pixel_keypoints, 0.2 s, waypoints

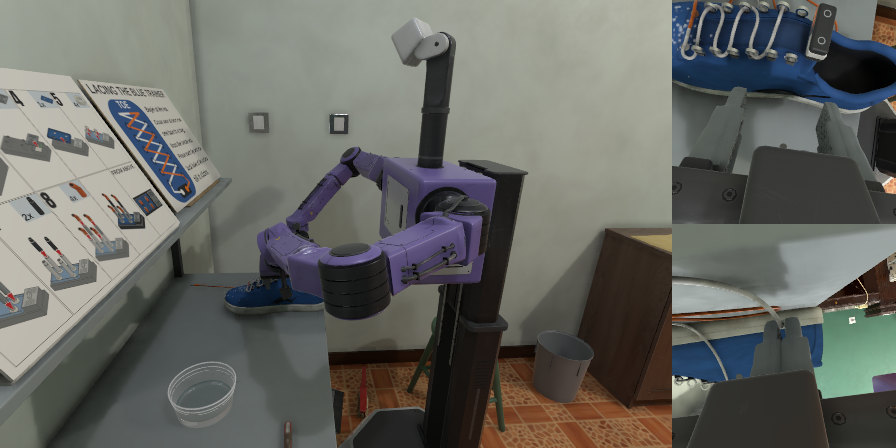R -107 162 1195, 17 77 -61, 97 -4 22, 4. L -147 158 963, -9 55 83, 99 -2 11, 60. Base. Camera 567, 2 -95 -31

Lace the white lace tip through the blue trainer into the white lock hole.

R455511469459556471463555470 L443555499460585500430586499 B500500500
